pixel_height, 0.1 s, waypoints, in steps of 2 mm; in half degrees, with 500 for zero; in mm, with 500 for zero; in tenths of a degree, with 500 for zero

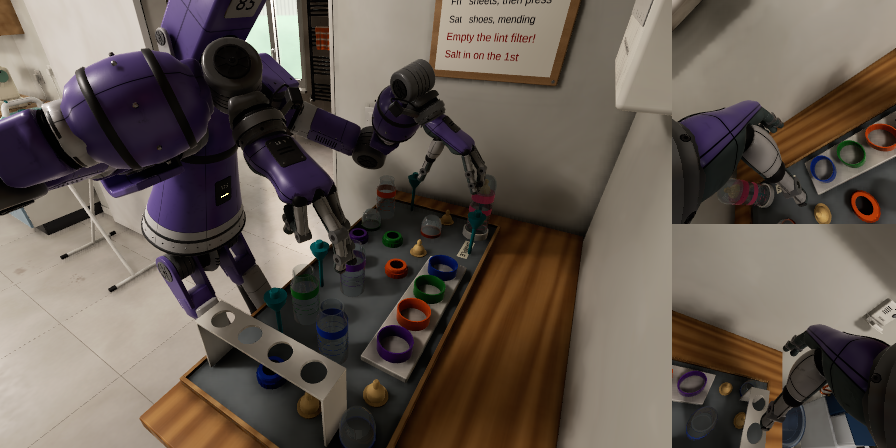R -34 262 378, 6 100 -6, 65 -8 -76, 96, tips 15 -12 123, 24 105 124, 6 106 125, -10 40 66. L 233 338 704, 0 100 0, -84 0 54, 96, tips 15 12 123, 21 -106 124, 4 -106 125, -13 -107 122. Base. Camera 1477, -1 53 85, 100 2 0

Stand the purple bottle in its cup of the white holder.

R292235612507516506500t500500500i499500500m500500500r500500500 L447182569500500500500 B500500500
